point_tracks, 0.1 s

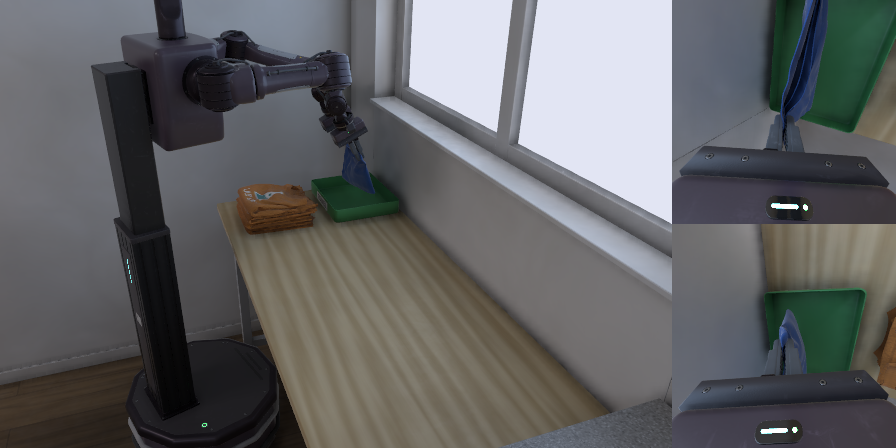R 79 -231 1960, 39 75 54, -85 52 -10, 4. L 38 -302 2098, 39 75 54, -85 52 -10, 4. Base. Camera 892, -1 -89 -45
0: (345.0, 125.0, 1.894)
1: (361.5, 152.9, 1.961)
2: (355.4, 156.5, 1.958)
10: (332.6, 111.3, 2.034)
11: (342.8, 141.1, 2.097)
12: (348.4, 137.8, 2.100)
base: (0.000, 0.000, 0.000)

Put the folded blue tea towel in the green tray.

0: (348.1, 127.9, 1.904)
1: (364.2, 155.8, 1.969)
2: (359.3, 158.8, 1.968)
10: (336.4, 114.2, 2.042)
11: (347.1, 143.4, 2.107)
12: (352.1, 140.3, 2.109)
